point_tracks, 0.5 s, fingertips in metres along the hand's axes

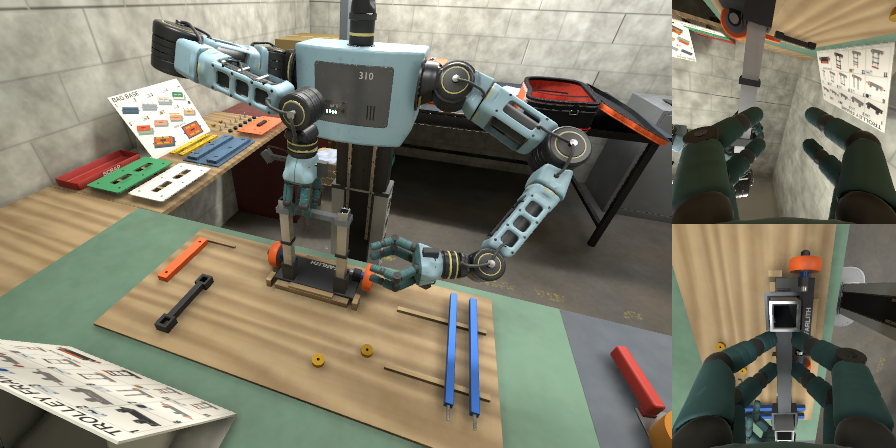R -73 -35 720, -5 80 60, 31 -56 77, 10, tips 19 -13 130, 19 13 130, -19 13 131, -19 -13 131. L 87 82 689, -99 -2 10, -8 74 -67, 39, tips 18 28 131, 19 -28 131, -19 -28 131, -19 28 131. Base. Camera 652, 3 -81 -58
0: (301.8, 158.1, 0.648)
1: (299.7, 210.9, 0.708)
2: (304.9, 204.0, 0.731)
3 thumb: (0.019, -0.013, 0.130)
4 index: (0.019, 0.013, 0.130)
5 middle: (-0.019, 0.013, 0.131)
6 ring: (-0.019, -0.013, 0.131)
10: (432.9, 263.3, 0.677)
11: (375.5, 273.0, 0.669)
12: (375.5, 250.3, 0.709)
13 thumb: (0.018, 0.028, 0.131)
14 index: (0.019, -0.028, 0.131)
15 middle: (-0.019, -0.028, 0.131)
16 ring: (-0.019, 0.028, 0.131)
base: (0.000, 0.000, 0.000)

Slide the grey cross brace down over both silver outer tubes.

0: (303.3, 189.7, 0.689)
1: (301.9, 235.6, 0.754)
2: (305.3, 230.7, 0.769)
3 thumb: (0.019, 0.001, 0.124)
4 index: (0.019, -0.009, 0.119)
5 middle: (-0.019, -0.010, 0.119)
6 ring: (-0.019, 0.011, 0.118)
10: (432.8, 263.4, 0.677)
11: (375.5, 273.0, 0.669)
12: (375.5, 250.4, 0.709)
